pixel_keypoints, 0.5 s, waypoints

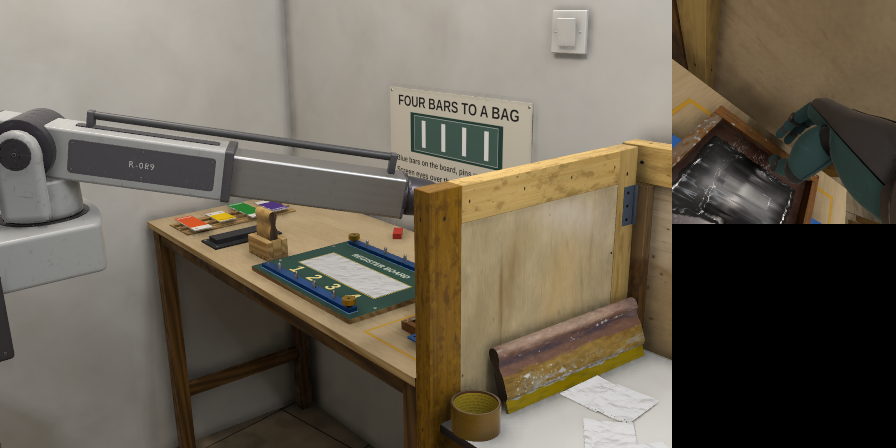R 291 178 1437, -4 92 40, 57 35 -74, 26, tips 15 28 122, 24 69 123, 6 69 123, -9 31 78, -18 33 70. Base. Camera 645, -4 -96 -29

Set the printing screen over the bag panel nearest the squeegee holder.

R660570503643645505662663502t500498500i500500500m500501500r500500500l500500501 B500500500
